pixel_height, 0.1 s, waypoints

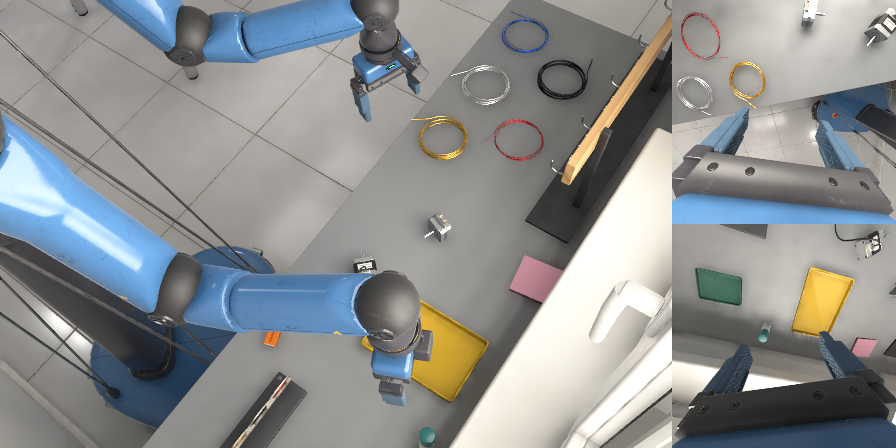R -3 966 294, 5 100 -1, 20 0 98, 94. L -3 997 797, 7 100 -2, -86 5 -50, 94. Camera 1204, -9 87 48, 99 10 0

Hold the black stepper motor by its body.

R401370198 L389111167
